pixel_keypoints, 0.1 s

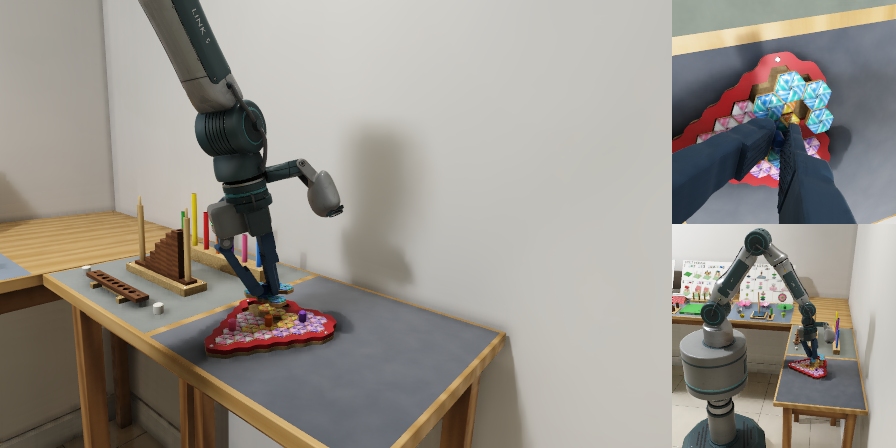R -107 99 680, 16 94 30, 89 -27 36, 11. Camera 307, 5 -98 -21

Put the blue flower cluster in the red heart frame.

R412498508423606509435601503
